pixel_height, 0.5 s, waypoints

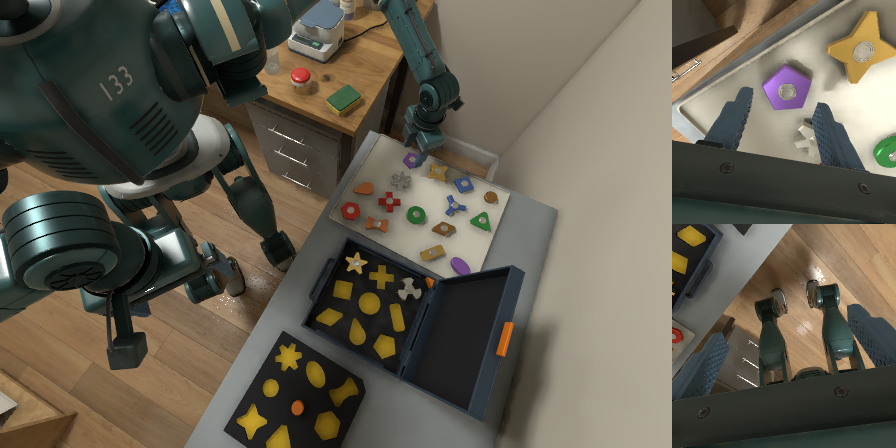R -206 438 77, 0 100 0, -88 0 -47, 110. L 212 684 474, 0 100 -1, 30 0 -95, 56. Base. Camera 731, 1 93 37, 100 -1 0

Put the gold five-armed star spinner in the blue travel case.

R184287292 L410157022500498500501 B500500500
